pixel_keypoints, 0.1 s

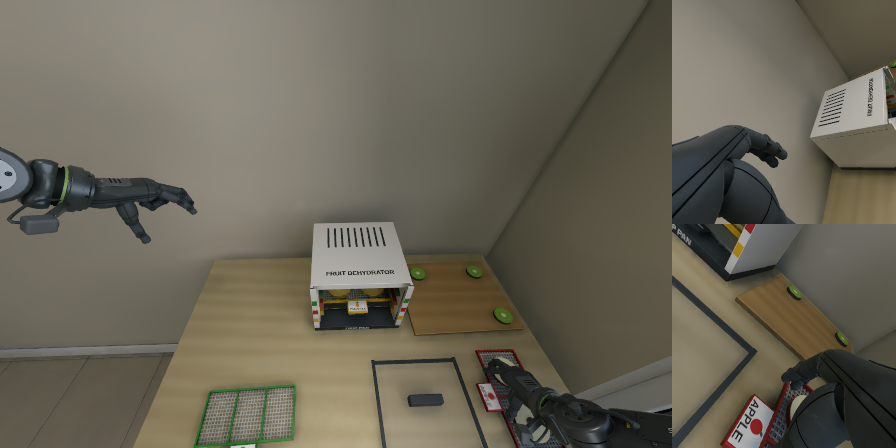R 378 389 558, 0 74 67, -3 -67 74, 80, tips 12 -7 104, 20 86 105, 5 86 105, -8 34 56, -18 33 50. L -312 -3 447, 15 63 76, -68 63 -38, 77, tips 13 6 104, 20 -84 105, 5 -84 105, -8 -33 55, -18 -33 50. Base. Camera 718, 0 -75 -67

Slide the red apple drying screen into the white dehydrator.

R684725512668787516648716505t500502500i500499500m500498500l500500500 L278420500t500501500i500499500m500500500r500500499l500500500 B500500500
